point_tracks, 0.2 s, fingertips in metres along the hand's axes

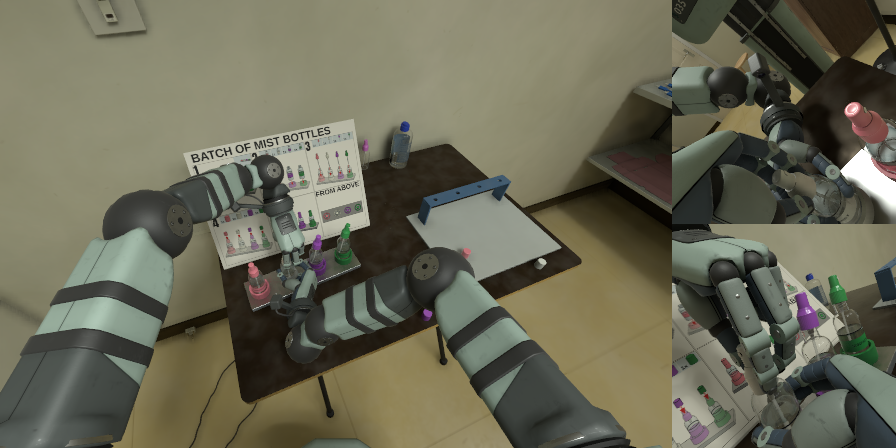R -119 106 715, -70 -33 63, 69 -54 48, 19, tips 14 22 105, 20 53 104, 6 56 105, -8 36 47. L -107 79 678, 0 66 75, -48 -66 58, 9, tips 15 -27 104, 24 -53 105, 5 -44 104, -9 -37 47. Base. Head 0 48. Camera 661, 0 -67 -75
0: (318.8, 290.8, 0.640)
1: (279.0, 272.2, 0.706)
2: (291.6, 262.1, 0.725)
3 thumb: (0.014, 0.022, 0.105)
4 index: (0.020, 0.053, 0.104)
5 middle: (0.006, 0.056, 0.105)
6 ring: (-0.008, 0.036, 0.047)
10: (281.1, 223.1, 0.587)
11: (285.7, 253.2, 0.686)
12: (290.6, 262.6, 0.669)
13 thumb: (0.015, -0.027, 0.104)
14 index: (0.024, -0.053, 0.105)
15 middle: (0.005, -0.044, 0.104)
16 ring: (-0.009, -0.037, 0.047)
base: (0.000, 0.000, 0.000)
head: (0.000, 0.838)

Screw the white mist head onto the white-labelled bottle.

0: (320.3, 291.2, 0.639)
1: (282.5, 270.7, 0.708)
2: (290.4, 264.3, 0.720)
3 thumb: (0.015, 0.048, 0.095)
4 index: (0.018, 0.044, 0.101)
5 middle: (0.004, 0.044, 0.101)
10: (280.9, 223.2, 0.587)
11: (286.1, 254.7, 0.683)
12: (289.6, 261.3, 0.671)
13 thumb: (0.018, -0.050, 0.095)
14 index: (0.017, -0.033, 0.097)
15 middle: (0.005, -0.042, 0.103)
